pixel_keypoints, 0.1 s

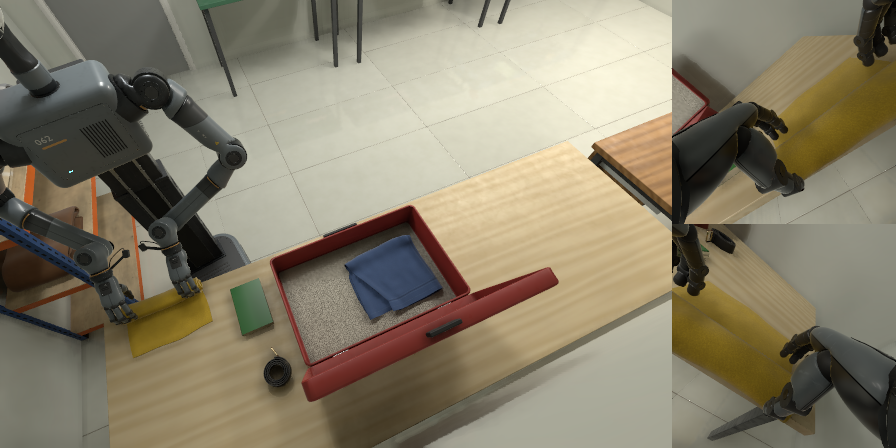R -717 289 1170, 8 62 78, 39 70 -60, 71, tips 17 3 124, 28 90 125, 6 91 125, -17 91 121. L -540 218 1211, 9 61 78, -39 -70 59, 70, tips 17 -4 123, 28 -90 125, 6 -90 124, -16 -90 121. Base. Camera 1172, -4 -53 -85

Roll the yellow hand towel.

R276591513296604510295637497t500497500i500503500m500502500r500503500 L335557513350572511353602498t500504500i500497500m500497500r500497500 B500500500
